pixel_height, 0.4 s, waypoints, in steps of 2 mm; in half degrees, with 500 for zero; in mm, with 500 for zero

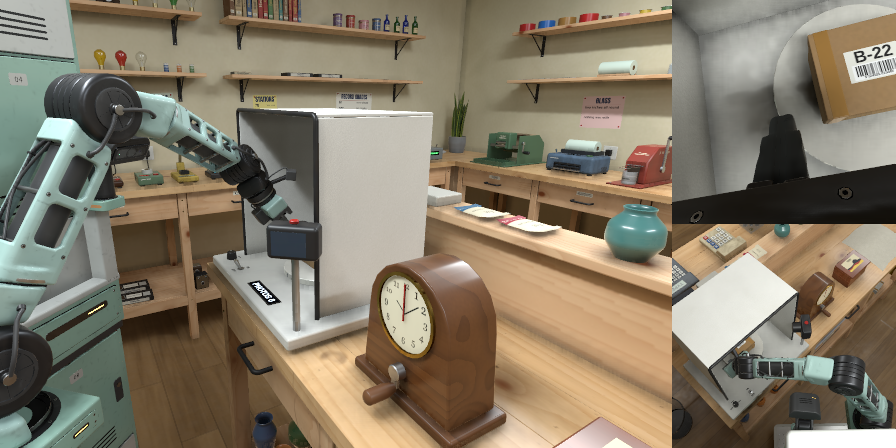R -106 325 1007, 49 82 29, 51 0 -86, 0. Camera 1329, 0 28 96, 100 -1 0

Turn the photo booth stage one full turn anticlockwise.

R307243486500500500500
